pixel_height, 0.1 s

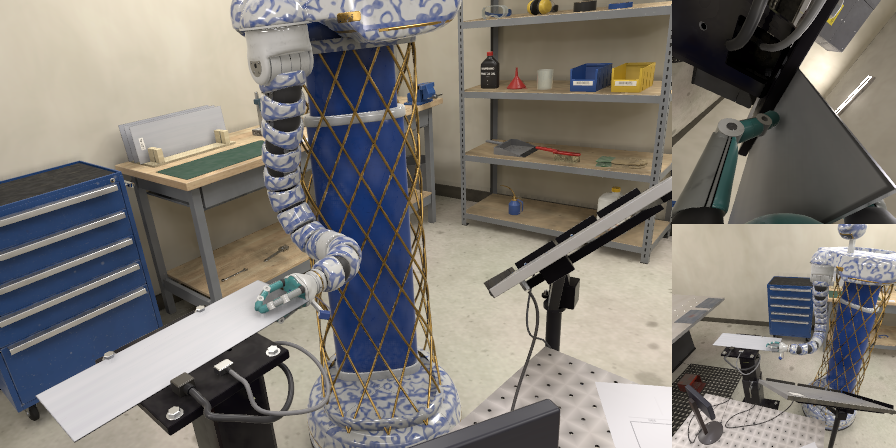R -231 606 1039, -69 -3 -72, 2 -100 3, 4, tips 0 -15 147, 7 4 148, -7 4 147. Camera 613, -4 37 93, 99 11 0

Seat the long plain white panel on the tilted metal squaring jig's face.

R262308007500500500506t500523487i475486479m525486479
